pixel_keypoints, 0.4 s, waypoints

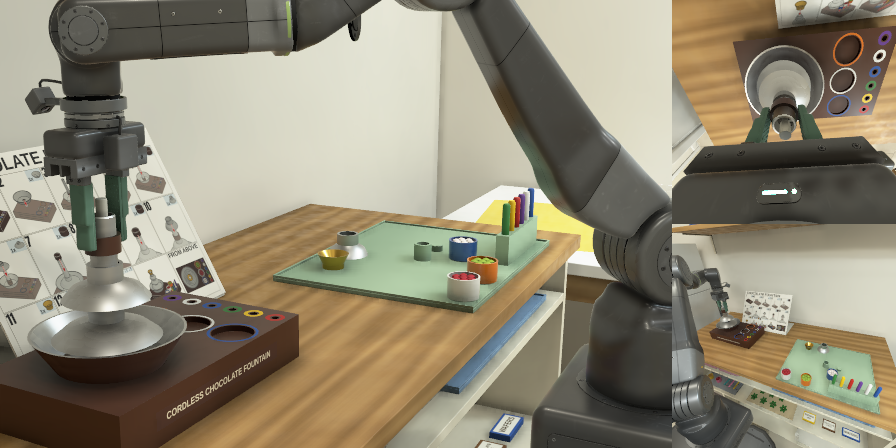R -259 12 991, 0 97 23, 47 -20 86, 39. Base. Camera 1296, 0 -97 -23

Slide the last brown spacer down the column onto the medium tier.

R261372503251540506284524500 B500500500
